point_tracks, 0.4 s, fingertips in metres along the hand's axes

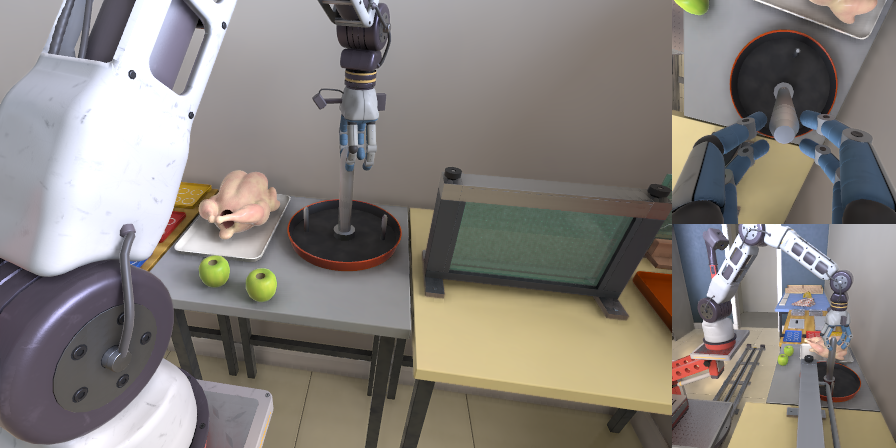R 42 -139 799, -3 84 55, -17 -55 82, 36, tips 18 -26 147, 18 26 147, -18 26 147, -18 -26 146. Base. Camera 520, 3 -84 -55
0: (357.9, 100.7, 0.733)
1: (357.4, 163.3, 0.775)
2: (351.8, 152.7, 0.822)
3 thumb: (0.018, -0.026, 0.147)
4 index: (0.018, 0.026, 0.147)
5 middle: (-0.018, 0.026, 0.147)
6 ring: (-0.018, -0.026, 0.146)
base: (0.000, 0.000, 0.000)

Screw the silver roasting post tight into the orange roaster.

0: (352.8, 99.2, 0.744)
1: (361.7, 158.4, 0.800)
2: (337.7, 153.2, 0.819)
3 thumb: (0.018, -0.027, 0.147)
